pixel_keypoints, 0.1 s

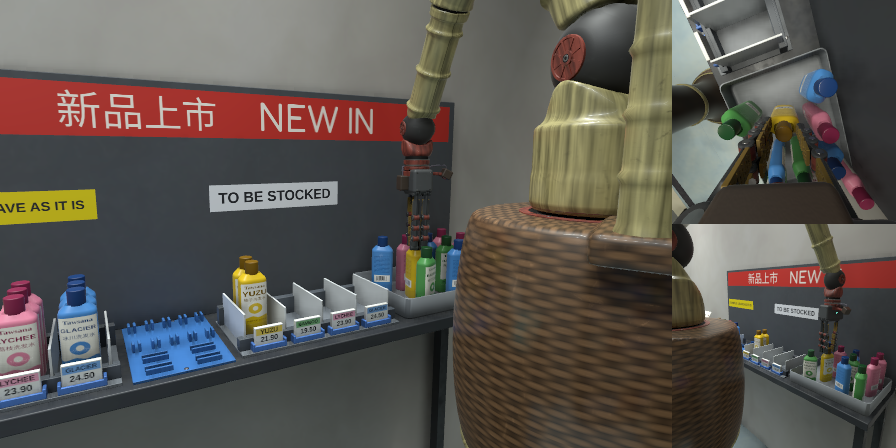R 201 40 1140, 0 99 15, -22 -15 96, 38. Base. Camera 368, 0 -99 -16

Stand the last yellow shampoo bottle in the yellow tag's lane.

R578454500582527500573521500 B500500500
